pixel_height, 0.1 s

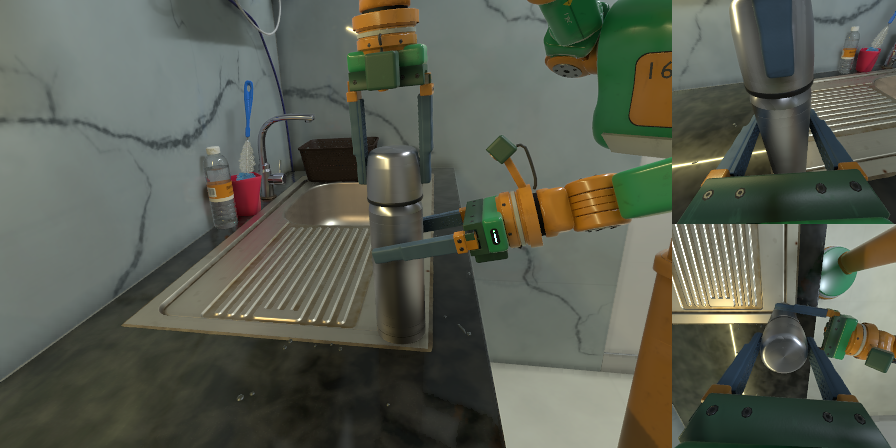R 61 115 472, 3 100 1, 95 -3 -31, 63. L 54 206 473, -91 26 33, 34 -2 94, 64. Camera 342, -3 35 94, 100 7 0

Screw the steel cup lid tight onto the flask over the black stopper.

R393172226500510500490 L389241137500500500490
